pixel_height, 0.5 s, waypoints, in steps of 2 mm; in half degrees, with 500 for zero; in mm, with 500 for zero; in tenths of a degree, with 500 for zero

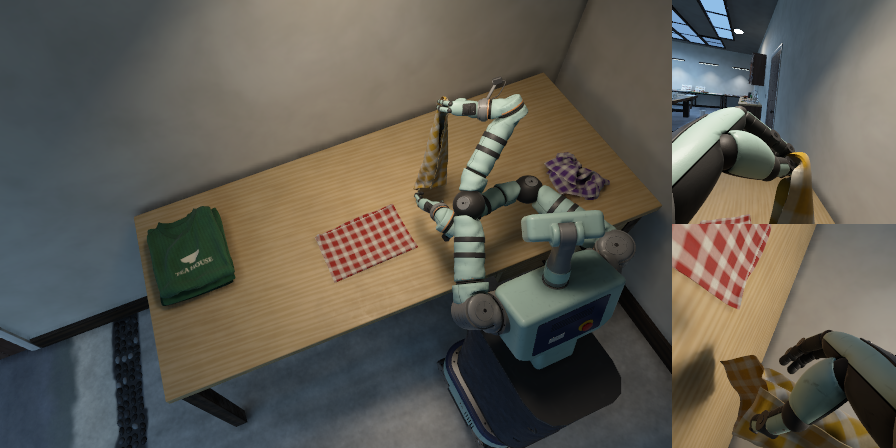R 204 1425 920, 34 57 74, -91 0 41, 60, tips 12 3 105, 18 76 105, 3 76 105. L 215 1070 1027, -58 47 66, 81 35 47, 0, tips 11 -35 105, 18 -40 105, 4 -39 106. Base. Camera 2394, -8 86 50, 100 9 0

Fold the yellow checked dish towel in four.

R426197475500503500501t500500500i500500500m500500500 L440103662t506467482i496522488m500512492
